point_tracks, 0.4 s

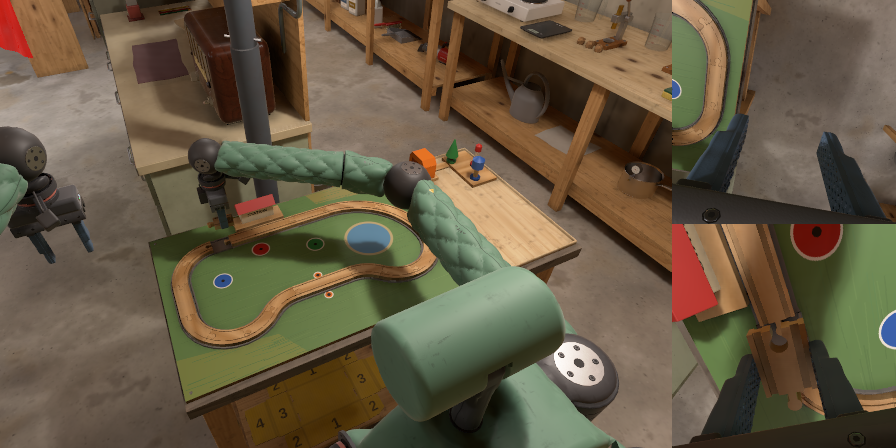R -315 -15 1276, 3 74 68, 35 63 -70, 39. L -491 48 845, 2 73 68, -91 30 -30, 54. Base. Camera 965, -2 -73 -68
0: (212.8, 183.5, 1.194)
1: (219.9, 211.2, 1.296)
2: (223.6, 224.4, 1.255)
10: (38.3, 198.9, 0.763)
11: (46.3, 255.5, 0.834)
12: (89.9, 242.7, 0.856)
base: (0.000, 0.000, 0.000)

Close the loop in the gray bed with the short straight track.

0: (208.3, 199.7, 1.226)
1: (215.1, 227.3, 1.322)
2: (219.0, 237.1, 1.292)
10: (39.1, 198.5, 0.764)
11: (47.0, 255.2, 0.834)
12: (90.6, 242.3, 0.856)
